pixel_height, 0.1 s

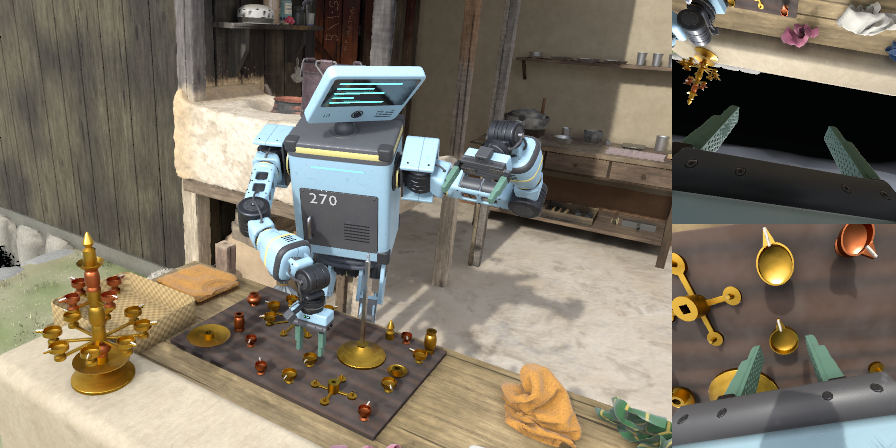R -32 830 1284, 0 100 0, -90 0 44, 54. L 333 365 1258, -53 57 -63, 77 1 -64, 110. Base. Camera 900, 2 34 94, 100 -5 0

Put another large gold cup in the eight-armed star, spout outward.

R309347069500500500500 L468191536 B500500500
